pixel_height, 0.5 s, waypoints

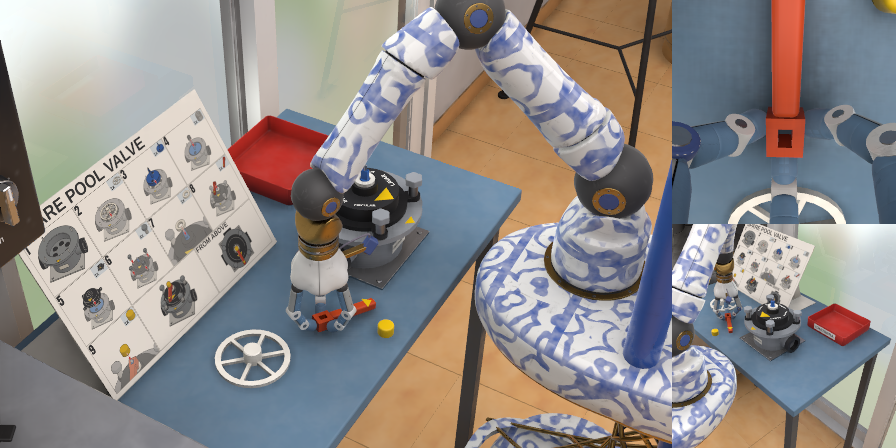R -25 1173 1159, 1 100 1, 1 1 -100, 21, tips 0 -19 146, 17 11 146, -14 8 146. Base. Camera 1195, 0 64 76, 100 0 0

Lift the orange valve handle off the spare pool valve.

R320321016500501501514t500492500i507503500m492505500 B500499500
